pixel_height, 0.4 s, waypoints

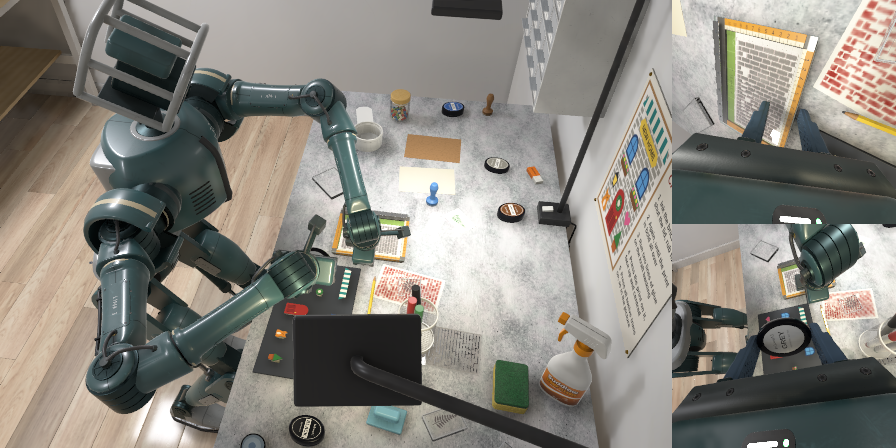R -59 876 712, 12 71 70, 98 1 -18, 69. L 59 1060 899, 8 89 46, -16 46 -87, 40. Base. Camera 1086, -1 73 68, 100 2 0

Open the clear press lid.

R312261211500500499493 L367246030500500500500 B500500500
